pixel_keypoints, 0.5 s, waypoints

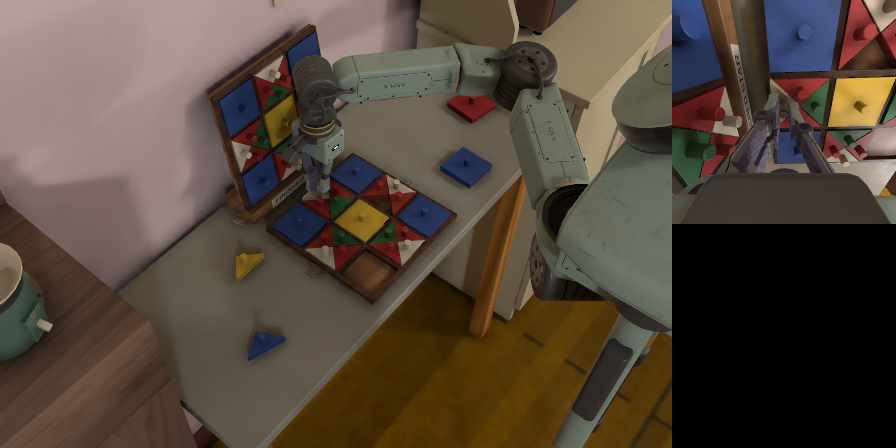R -30 -81 1463, 2 63 78, 74 51 -43, 10. Base. Camera 1133, -1 -63 -77

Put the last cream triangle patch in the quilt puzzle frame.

R481362493480425492487433495 B500500500
